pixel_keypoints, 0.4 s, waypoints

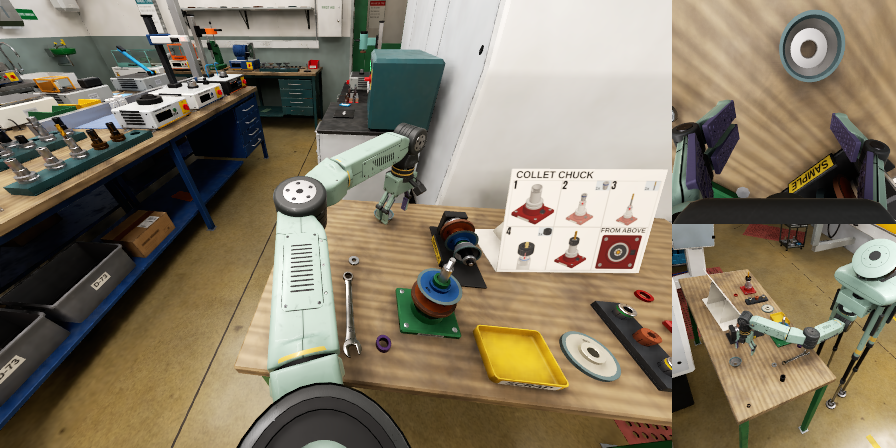R 193 -38 751, 0 75 66, 81 -39 44, 95. Base. Head -7 41. Camera 556, 0 -75 -66

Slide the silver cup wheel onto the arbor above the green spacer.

R563435499544491499568472499 B573503500 E498500
